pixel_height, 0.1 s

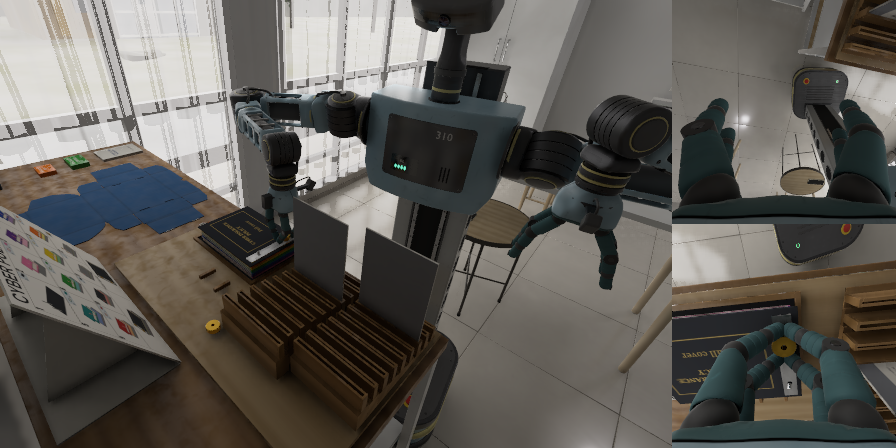R -102 493 700, 0 100 0, 67 0 -74, 0, tips 19 -6 131, 19 7 131, -19 6 132, -19 -6 131. L 383 342 446, 0 100 0, -85 0 53, 112, tips 19 66 131, 19 -66 131, -19 -66 131, -19 66 131. Base. Camera 576, 3 55 84, 100 -5 0

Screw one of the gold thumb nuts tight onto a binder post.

R283233083500479500502t500494500i500506500m500506499r500494500 L558258234500500500500 B500500500
